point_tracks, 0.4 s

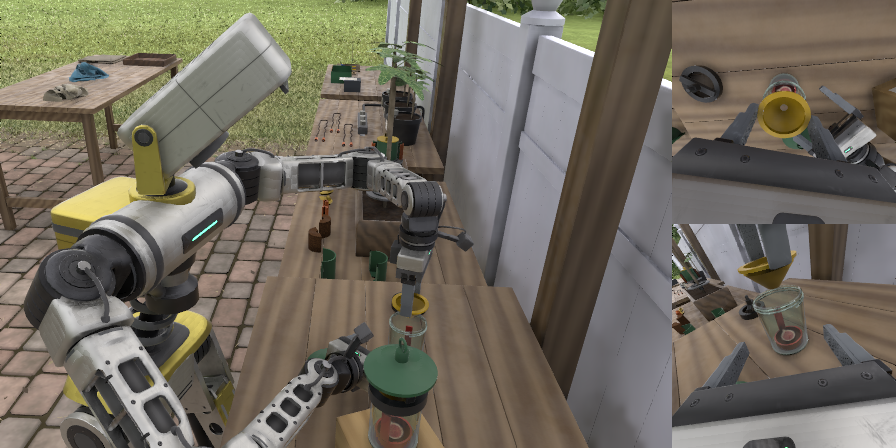R 99 244 1031, 64 -7 77, 74 32 -59, 105. L 144 144 1031, -3 90 44, -33 40 -85, 70. Base. Camera 726, 3 -90 -44
0: (348.1, 366.8, 0.939)
1: (361.6, 335.3, 1.068)
2: (413.5, 365.3, 0.995)
10: (416.1, 242.7, 0.978)
11: (404.6, 310.5, 0.993)
12: (414.6, 286.1, 1.069)
base: (0.000, 0.000, 0.000)

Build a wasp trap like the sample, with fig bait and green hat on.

0: (348.6, 367.1, 0.940)
1: (362.1, 335.7, 1.068)
2: (414.0, 365.7, 0.995)
10: (415.8, 244.1, 0.979)
11: (404.6, 310.9, 0.996)
12: (414.1, 288.1, 1.067)
